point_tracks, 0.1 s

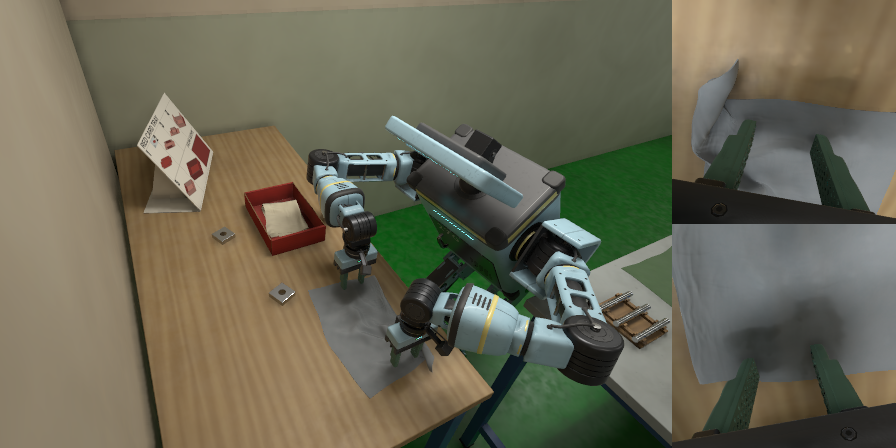R 48 167 1154, -6 77 63, -89 25 -39, 47. L 167 322 968, -5 78 63, -89 25 -38, 49. Base. Camera 1688, 6 -77 -63
0: (355.3, 250.5, 1.079)
1: (361.3, 277.2, 1.167)
2: (341.3, 284.2, 1.142)
10: (412.5, 325.1, 0.893)
11: (391.9, 360.9, 0.955)
12: (415.4, 350.1, 0.981)
base: (0.000, 0.000, 0.000)

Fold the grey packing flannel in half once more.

0: (355.4, 253.3, 1.085)
1: (361.4, 279.6, 1.174)
2: (341.5, 286.6, 1.148)
10: (411.4, 327.6, 0.905)
11: (391.1, 362.8, 0.968)
12: (414.3, 352.1, 0.994)
